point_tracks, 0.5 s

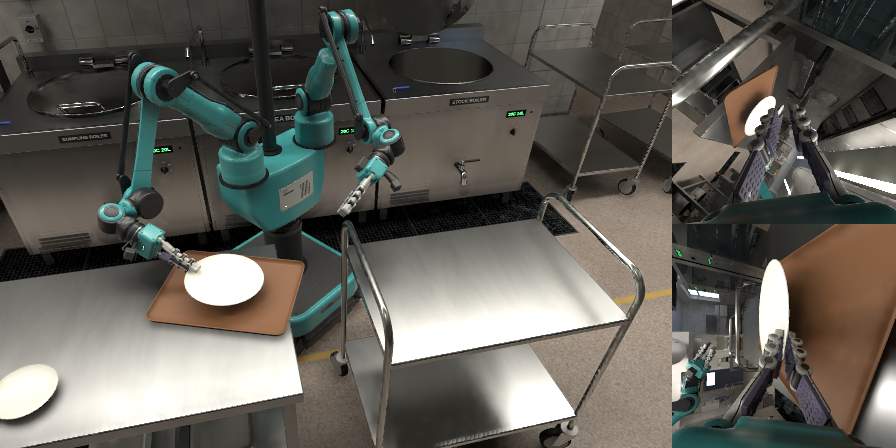R -387 119 1312, 85 52 2, -40 64 66, 3. L 28 -43 1320, -53 75 -39, 36 -22 -91, 17. Camera 1699, 0 -79 -61
0: (153.5, 243.8, 1.310)
1: (192.6, 264.5, 1.305)
2: (190.8, 269.4, 1.320)
10: (367.7, 175.4, 1.367)
11: (348.0, 205.3, 1.303)
12: (342.8, 208.7, 1.337)

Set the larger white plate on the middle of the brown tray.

0: (159.5, 254.5, 1.329)
1: (198.7, 274.1, 1.326)
2: (197.1, 278.3, 1.339)
10: (364.1, 179.6, 1.361)
11: (342.0, 209.9, 1.303)
12: (339.2, 214.0, 1.338)
